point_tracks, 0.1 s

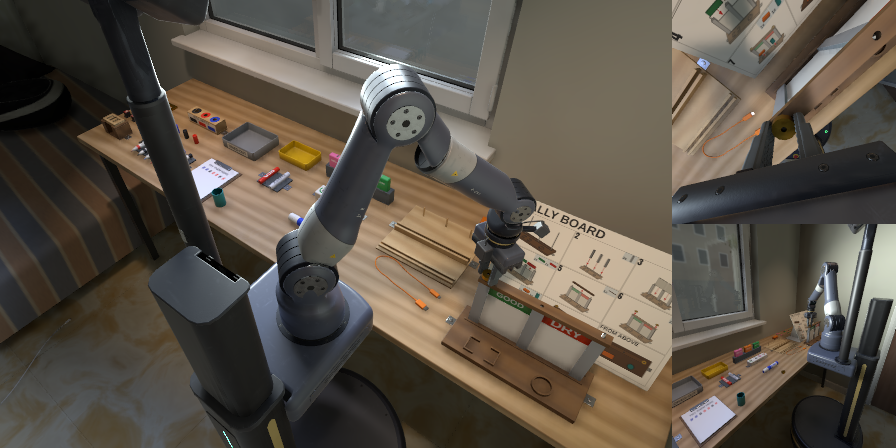R 344 114 1022, 3 71 71, 37 65 -67, 27. Base. Camera 1792, -4 -71 -71
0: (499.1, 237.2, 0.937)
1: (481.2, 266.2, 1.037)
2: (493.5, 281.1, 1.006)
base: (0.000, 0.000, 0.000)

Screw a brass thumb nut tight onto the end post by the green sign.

0: (498.8, 237.0, 0.938)
1: (478.0, 265.2, 1.040)
2: (496.3, 281.8, 1.005)
